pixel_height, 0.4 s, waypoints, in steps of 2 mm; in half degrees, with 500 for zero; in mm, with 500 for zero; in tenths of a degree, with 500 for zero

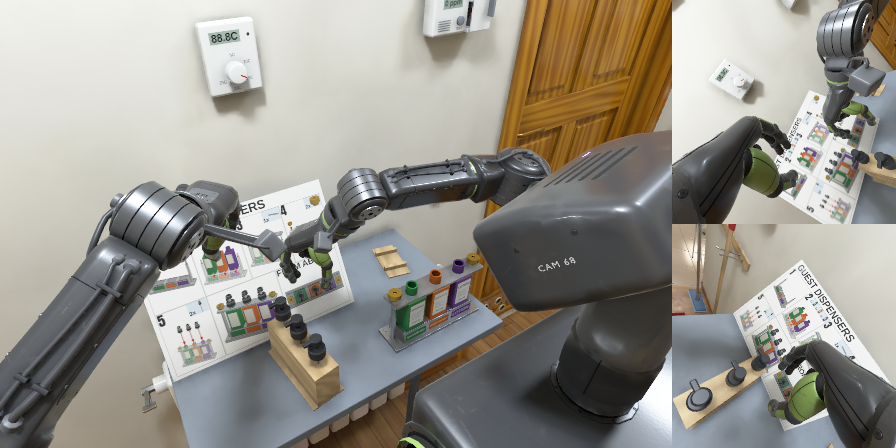R -71 526 571, 1 100 -1, -90 2 43, 46, tips 15 16 125, 23 77 126, 7 77 126, -10 40 66, -21 39 60. L -181 359 477, -21 90 37, -15 34 -93, 31, tips 15 -24 124, 24 -70 125, 6 -70 125, -10 -40 66, -21 -39 60. Base. Camera 1625, -2 58 82, 100 4 0

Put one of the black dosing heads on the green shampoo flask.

R272285551499482502499t500500501i500500500m500500500r500500499l500500500 L217238634501500501501t500500500i499500500m500500500r500500500l500499499 B500500500
